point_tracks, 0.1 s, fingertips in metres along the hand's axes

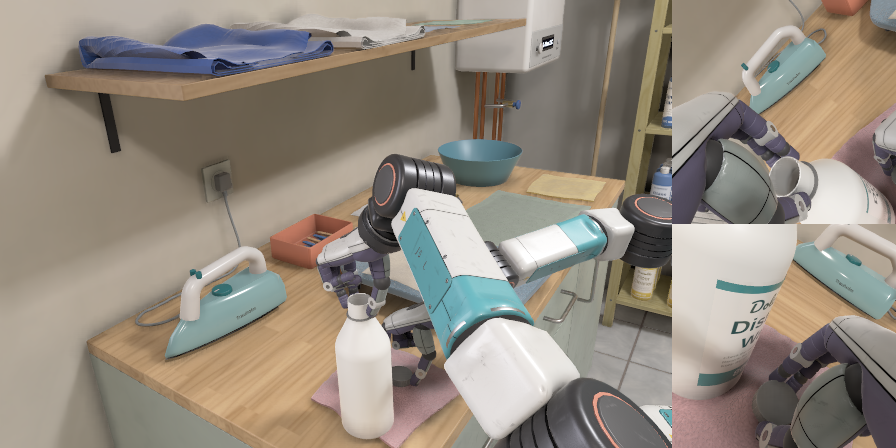R 101 240 877, -12 97 20, -87 -20 44, 31, tips 15 21 122, 24 67 123, 6 67 123, -8 28 66, -17 31 57. L 32 108 755, 5 92 39, 69 25 -67, 25, tips 15 -25 122, 23 -65 123, 7 -66 123, -8 -28 64, -17 -31 56. Camera 1459, -5 -92 -39
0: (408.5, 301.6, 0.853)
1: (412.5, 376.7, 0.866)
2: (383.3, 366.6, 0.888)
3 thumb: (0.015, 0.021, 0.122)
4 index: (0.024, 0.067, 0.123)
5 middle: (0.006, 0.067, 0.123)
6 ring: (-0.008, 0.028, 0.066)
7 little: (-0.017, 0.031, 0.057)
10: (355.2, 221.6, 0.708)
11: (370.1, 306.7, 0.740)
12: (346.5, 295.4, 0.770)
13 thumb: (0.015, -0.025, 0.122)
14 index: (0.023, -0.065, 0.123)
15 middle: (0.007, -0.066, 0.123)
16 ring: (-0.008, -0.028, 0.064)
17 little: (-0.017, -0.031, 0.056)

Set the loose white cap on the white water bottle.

0: (409.0, 290.8, 0.847)
1: (408.8, 365.0, 0.864)
2: (387.9, 358.0, 0.880)
3 thumb: (0.019, 0.054, 0.109)
4 index: (0.021, 0.047, 0.118)
5 middle: (0.006, 0.049, 0.116)
6 ring: (-0.008, 0.029, 0.064)
7 little: (-0.016, 0.030, 0.057)
10: (355.4, 223.2, 0.709)
11: (366.2, 306.3, 0.745)
12: (350.5, 298.7, 0.766)
13 thumb: (0.019, -0.056, 0.109)
14 index: (0.021, -0.047, 0.118)
15 middle: (0.006, -0.050, 0.116)
16 ring: (-0.008, -0.028, 0.063)
17 little: (-0.016, -0.031, 0.058)
